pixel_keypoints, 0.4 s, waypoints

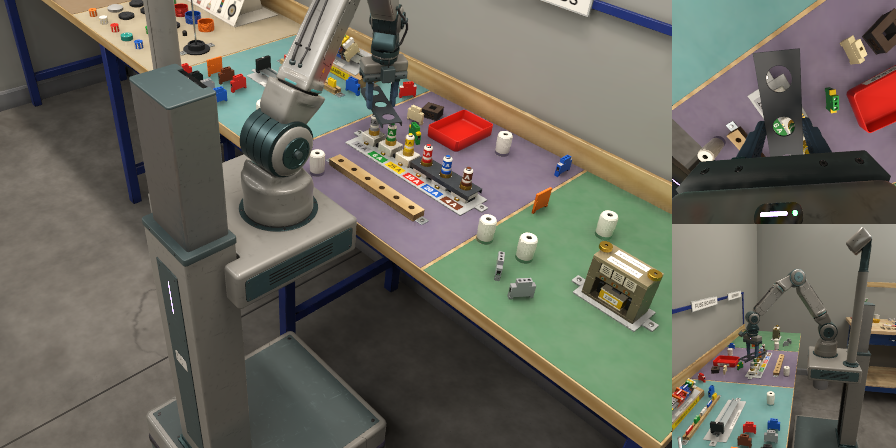R 115 -311 1759, -3 78 63, 97 -14 21, 51. Base. Camera 968, 3 -79 -62

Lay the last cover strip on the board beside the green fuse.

R559270487546340482564330492 B500500500
